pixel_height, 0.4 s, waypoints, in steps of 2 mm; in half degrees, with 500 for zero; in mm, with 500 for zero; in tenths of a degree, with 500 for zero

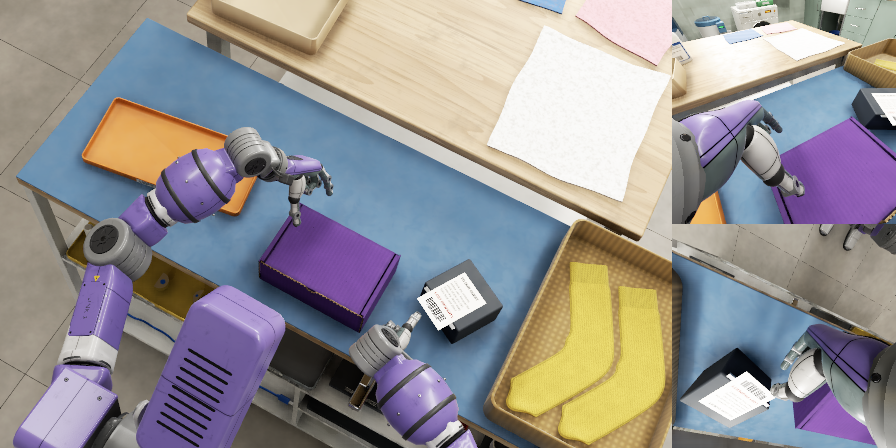R 264 1702 658, 56 35 75, -32 93 -20, 15, tips 16 25 125, 15 68 126, 7 43 74, -10 40 66. L 72 1639 876, 25 88 -39, -63 -16 -76, 59, tips 15 4 124, 15 -97 125, 6 -44 74, -10 -40 66. Base. Camera 2560, 6 89 45, 100 -7 0

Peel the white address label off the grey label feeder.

R425315429500501500499t500500500i500500500m500500500r500501499 L312204460500500500513t500509499i500491499m500500500r500500500 B500500500
